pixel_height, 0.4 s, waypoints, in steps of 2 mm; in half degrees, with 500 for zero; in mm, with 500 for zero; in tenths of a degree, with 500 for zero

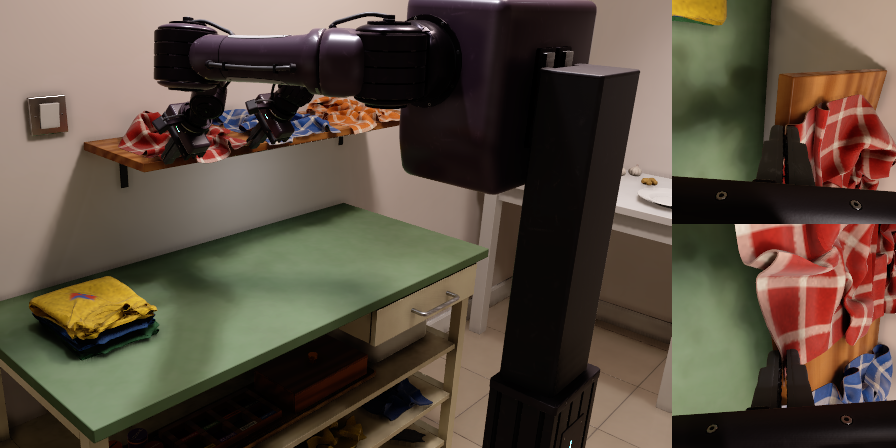R -185 362 1613, -51 71 48, -52 -71 48, 5. L -348 363 1436, -52 71 48, -52 -70 48, 2. Base. Camera 1492, 1 33 94, 100 -4 0

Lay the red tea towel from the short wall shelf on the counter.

R257138570498499499495 L170153570500501498499 B500500500
